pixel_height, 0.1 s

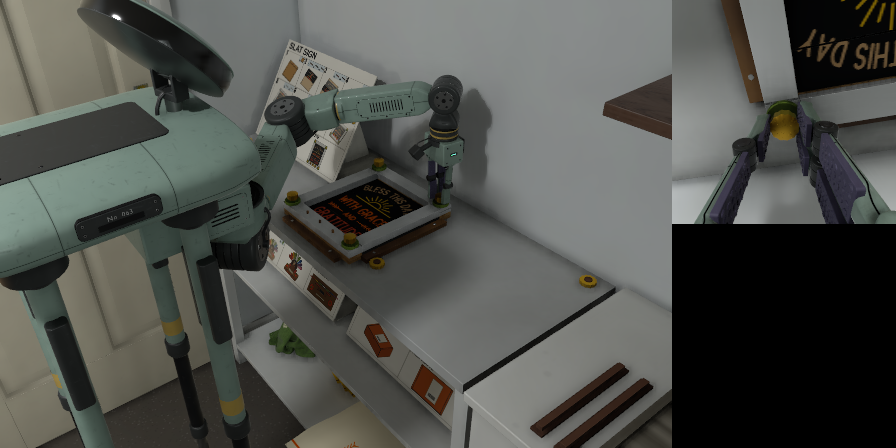R 212 782 1305, 0 100 0, -42 0 91, 25. Base. Camera 848, -3 55 84, 100 5 0

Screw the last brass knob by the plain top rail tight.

R440192066501545501510
